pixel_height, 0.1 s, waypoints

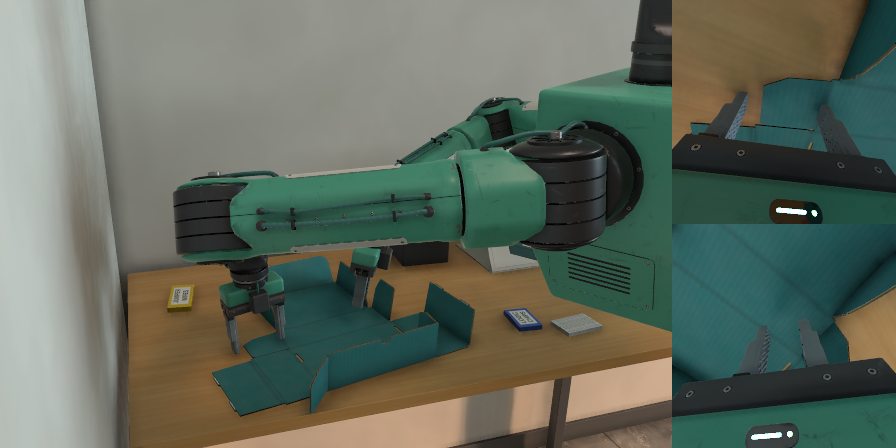R 46 592 1190, -16 99 1, 22 2 97, 34. L -150 630 1092, 7 100 2, 88 -7 47, 80. Base. Camera 649, 0 34 94, 100 0 0

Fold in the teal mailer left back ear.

R375308058499552495500 L257341012501500500500 B500500500
